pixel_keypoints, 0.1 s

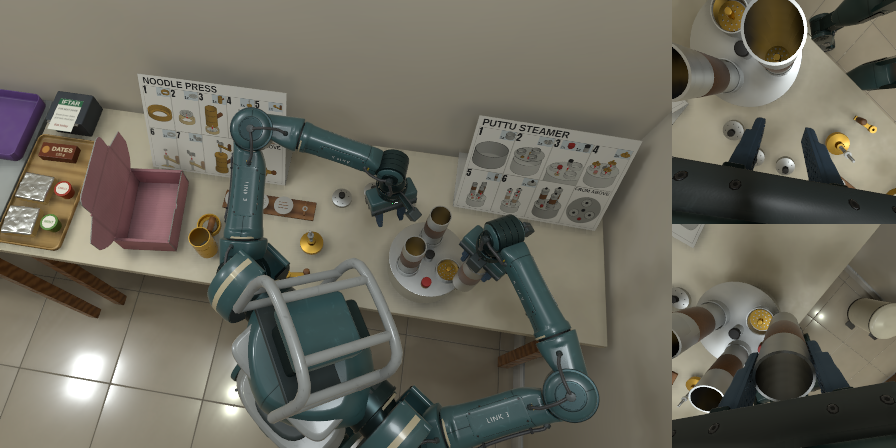R 320 98 1152, 0 38 92, 65 70 -29, 53. L 133 -15 1241, 6 50 86, -95 30 -11, 43. Base. Camera 1395, 0 -38 -93

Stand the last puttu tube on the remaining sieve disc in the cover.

R641514518618527515638557518 L541438534530483533550470534 B500500500
